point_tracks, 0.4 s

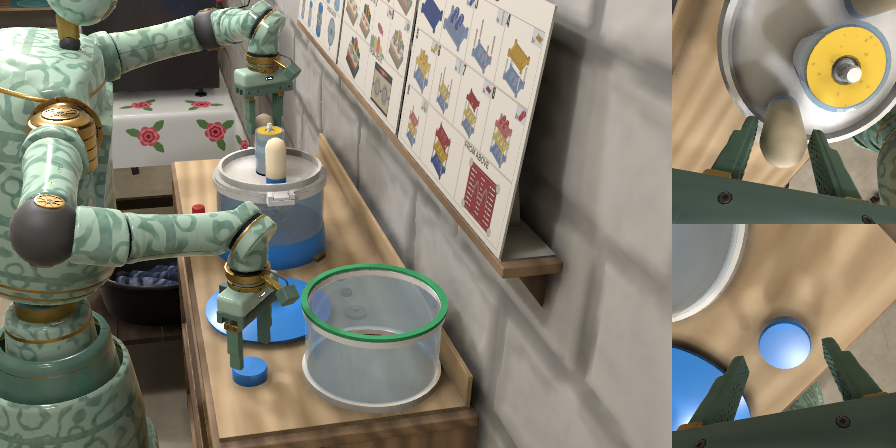R -136 198 1380, -1 89 45, -45 39 -80, 71. L -149 -204 1787, -2 90 44, -83 22 -51, 49. Base. Camera 848, 2 -90 -44
0: (247.3, 282.3, 1.326)
1: (264.4, 333.0, 1.416)
2: (234.1, 362.0, 1.343)
10: (262.5, 67.6, 1.734)
11: (248.4, 127.2, 1.769)
12: (277.6, 121.6, 1.804)
base: (0.000, 0.000, 0.000)

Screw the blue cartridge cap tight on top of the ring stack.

0: (247.0, 283.6, 1.327)
1: (264.1, 334.2, 1.418)
2: (233.8, 363.3, 1.345)
10: (262.2, 67.4, 1.734)
11: (258.3, 129.7, 1.756)
12: (267.1, 118.9, 1.817)
